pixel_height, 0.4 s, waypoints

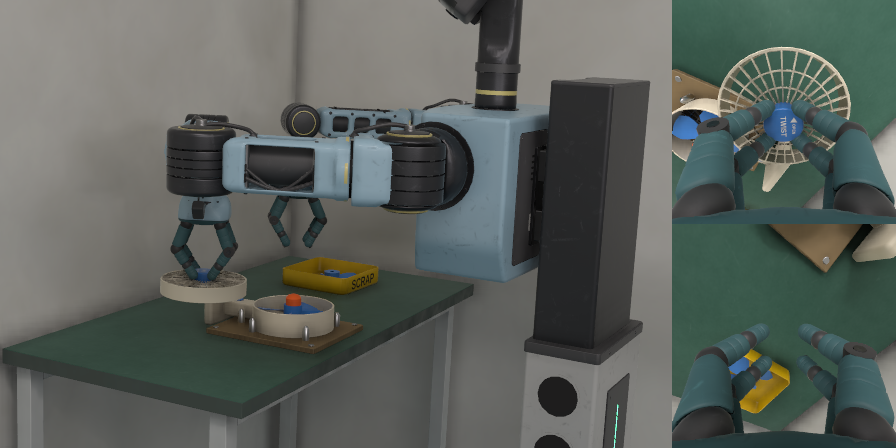R -58 406 2074, 0 100 0, -99 0 -12, 26, tips 19 -21 131, 19 21 131, -19 21 131, -19 -21 131. L -199 408 1785, 0 100 0, -100 0 3, 14, tips 19 15 130, 19 -16 130, -19 -16 130, -19 16 130. Base. Camera 532, 1 18 98, 100 -4 0

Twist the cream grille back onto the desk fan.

R296237126500500500501t500500500i500501500m500500500r500500500 L269262126500404500486t499482491i500529484m500529485r500472485 B500500500
